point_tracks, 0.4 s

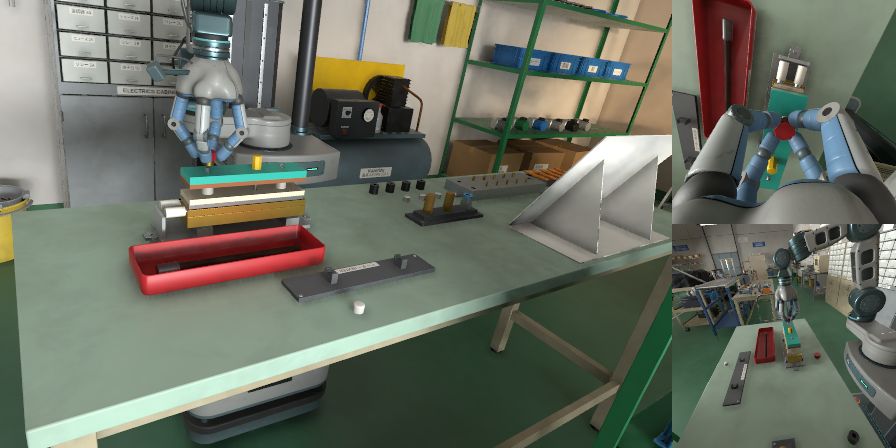R -226 -130 839, -13 91 40, -1 -40 92, 23, tips 0 -19 156, 21 0 156, 0 23 156, -21 0 155. Base. Camera 404, 14 -91 -40
0: (209.5, 80.5, 0.791)
1: (204.7, 153.1, 0.819)
2: (210.3, 146.8, 0.858)
3: (0.000, -0.019, 0.156)
4: (0.021, 0.000, 0.156)
5: (0.000, 0.023, 0.156)
6: (-0.021, 0.000, 0.155)
base: (0.000, 0.000, 0.000)

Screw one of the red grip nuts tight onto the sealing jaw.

0: (210.0, 83.6, 0.793)
1: (206.1, 154.8, 0.828)
2: (209.8, 150.6, 0.854)
3: (0.000, -0.005, 0.149)
4: (0.005, 0.000, 0.147)
5: (0.000, 0.004, 0.146)
6: (-0.006, 0.000, 0.147)
